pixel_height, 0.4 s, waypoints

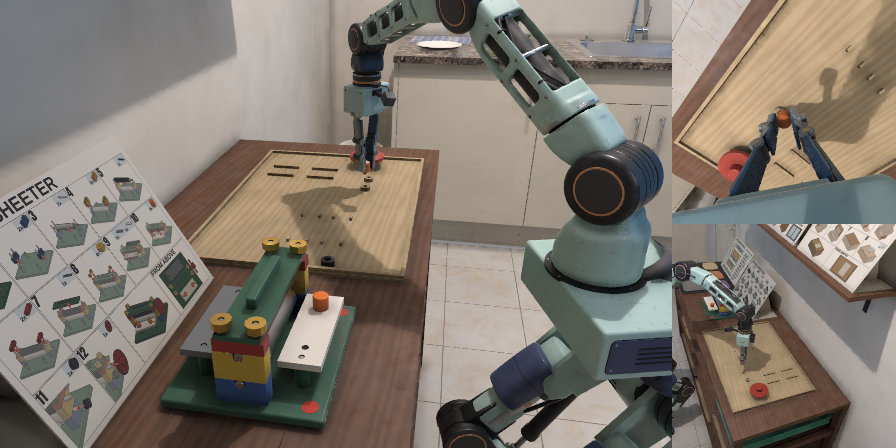R 67 461 1295, 0 100 2, -66 1 -75, 22. Base. Camera 548, 0 44 90, 100 1 0

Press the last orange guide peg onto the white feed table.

R356167123500500500488 B500500500
